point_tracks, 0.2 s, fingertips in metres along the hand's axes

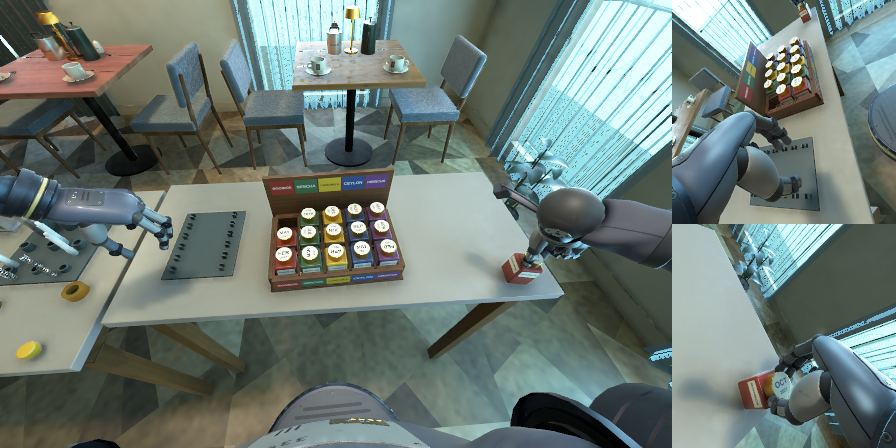R 431 70 547, 8 72 69, 83 -43 35, 30, tips 15 22 124, 24 67 126, 6 68 125, -10 40 65, -21 40 58. L -346 41 456, 0 63 77, -90 34 -28, 42, tips 15 -18 125, 24 -75 125, 7 -76 126, -10 -40 66, -21 -39 60. Base. Head -5 51. Camera 553, 0 -63 -78
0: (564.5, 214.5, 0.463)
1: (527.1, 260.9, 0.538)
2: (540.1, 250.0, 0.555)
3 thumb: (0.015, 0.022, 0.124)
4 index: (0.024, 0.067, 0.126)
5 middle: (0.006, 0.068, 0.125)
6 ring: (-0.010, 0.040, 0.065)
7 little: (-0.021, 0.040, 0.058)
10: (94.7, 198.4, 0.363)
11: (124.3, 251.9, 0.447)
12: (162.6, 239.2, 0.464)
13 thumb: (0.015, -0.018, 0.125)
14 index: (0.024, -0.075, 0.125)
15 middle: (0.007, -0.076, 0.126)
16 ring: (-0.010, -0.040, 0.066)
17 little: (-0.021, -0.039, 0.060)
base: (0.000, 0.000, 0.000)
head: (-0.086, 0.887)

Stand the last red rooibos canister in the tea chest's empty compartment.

0: (564.7, 214.4, 0.463)
1: (529.2, 259.1, 0.540)
2: (538.3, 251.4, 0.552)
3 thumb: (0.016, 0.032, 0.122)
4 index: (0.023, 0.061, 0.124)
5 middle: (0.006, 0.066, 0.124)
6 ring: (-0.010, 0.040, 0.062)
7 little: (-0.021, 0.040, 0.056)
10: (94.6, 198.4, 0.363)
11: (124.3, 251.9, 0.447)
12: (162.5, 239.2, 0.464)
14 index: (0.024, -0.074, 0.125)
head: (-0.084, 0.885)
